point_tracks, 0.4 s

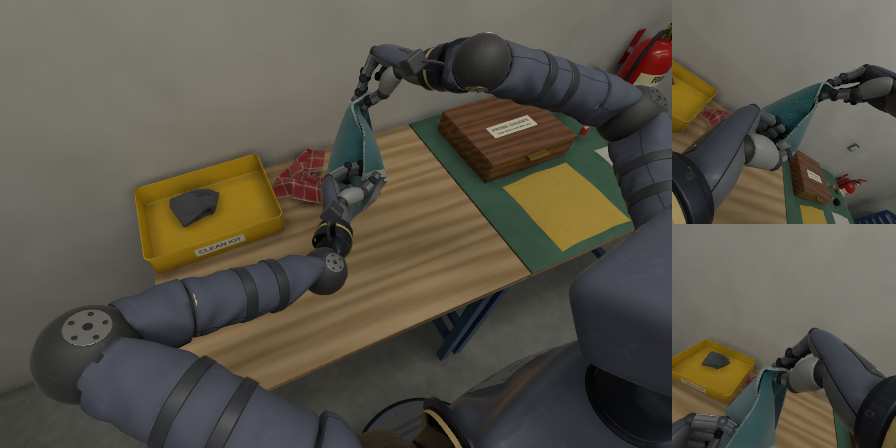R 46 -224 673, -49 41 77, -41 -89 22, 0, tips 13 34 126, 25 48 125, 6 51 127, -10 43 56, -22 42 51. L 62 -94 707, 76 -48 44, 65 61 -46, 5, tips 15 -37 125, 24 -58 125, 6 -54 126, -10 -40 66, -21 -39 59. Base. Camera 875, -1 -59 -81
0: (403.3, 43.8, 0.580)
1: (363.4, 101.2, 0.670)
2: (358.6, 91.8, 0.675)
3: (0.013, 0.034, 0.126)
4: (0.025, 0.048, 0.125)
5: (0.006, 0.051, 0.127)
6: (-0.010, 0.043, 0.056)
7: (-0.022, 0.042, 0.051)
10: (318.3, 201.9, 0.654)
11: (373.2, 176.3, 0.701)
12: (364.1, 169.1, 0.713)
13: (0.015, -0.037, 0.125)
14: (0.024, -0.058, 0.125)
15: (0.006, -0.054, 0.126)
16: (-0.010, -0.040, 0.066)
17: (-0.021, -0.039, 0.059)
base: (0.000, 0.000, 0.000)

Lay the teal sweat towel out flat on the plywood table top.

0: (403.4, 43.7, 0.580)
1: (363.4, 101.0, 0.670)
2: (358.6, 91.8, 0.675)
3: (0.017, 0.056, 0.119)
4: (0.022, 0.040, 0.122)
5: (0.006, 0.042, 0.121)
7: (-0.021, 0.041, 0.051)
10: (317.1, 200.7, 0.655)
11: (371.1, 174.6, 0.704)
12: (363.7, 168.7, 0.713)
13: (0.015, -0.045, 0.125)
14: (0.024, -0.050, 0.125)
15: (0.006, -0.046, 0.125)
16: (-0.010, -0.040, 0.065)
